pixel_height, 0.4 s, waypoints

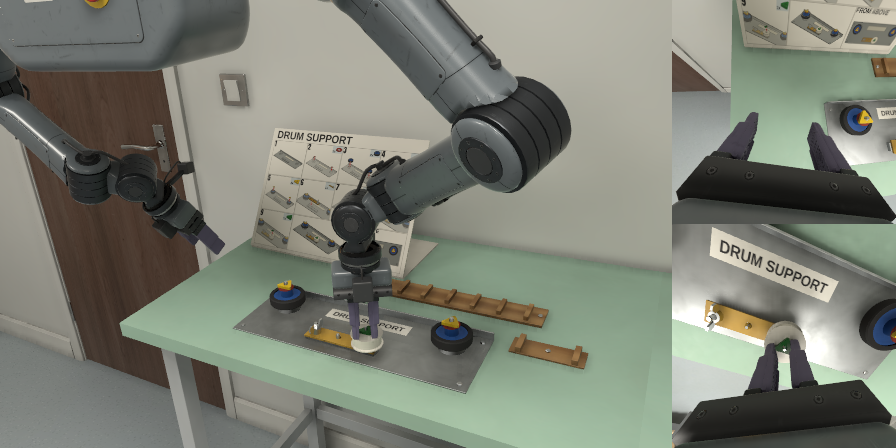R 7 557 849, 0 100 0, 100 0 1, 20. L -306 484 1098, 38 83 41, 74 0 -68, 70. Base. Camera 608, -3 39 92, 100 8 0

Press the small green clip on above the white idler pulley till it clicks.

R364327053500500500490 L204240123 B500500500
